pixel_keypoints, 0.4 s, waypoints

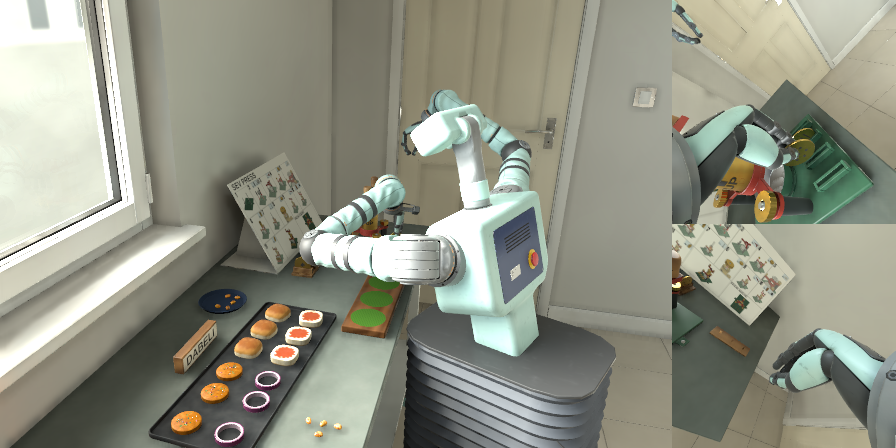R 258 -247 1879, -1 93 36, -91 -16 39, 5, tips 12 31 105, 18 48 105, 3 48 105. L 189 30 1683, 1 91 41, -26 40 -88, 0, tips 13 -32 104, 19 -42 105, 4 -43 105. Base. Camera 1531, 1 -93 -36

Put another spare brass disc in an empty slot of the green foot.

R576339500578392499568391501t500500500i500500500m500501500 L564466508561521508562517508t502487495i498507497m500505498 B500500500
